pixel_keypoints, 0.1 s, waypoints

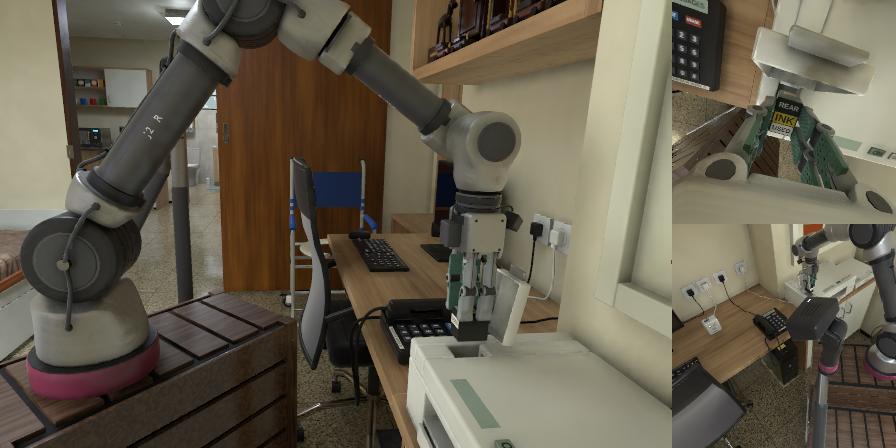R 205 122 659, -2 98 21, 12 22 -97, 31. Camera 471, 2 -98 -22

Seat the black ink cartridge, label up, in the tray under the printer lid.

R637521507625624502637641512
